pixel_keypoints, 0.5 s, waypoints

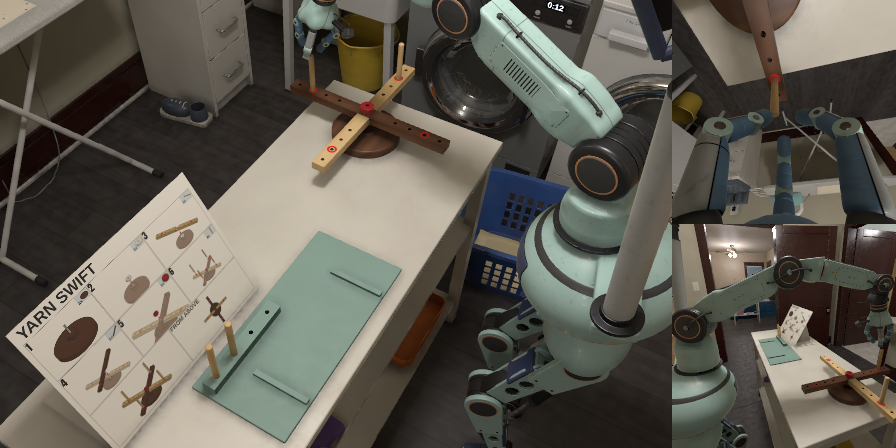R -61 -421 1640, -21 52 83, -94 13 -32, 32, tips 0 -24 146, 21 12 146, -21 12 146. Base. Camera 1182, 0 -65 -76

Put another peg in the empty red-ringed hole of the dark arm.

R470245406467299415443306406i500500500m500500500 B500500500
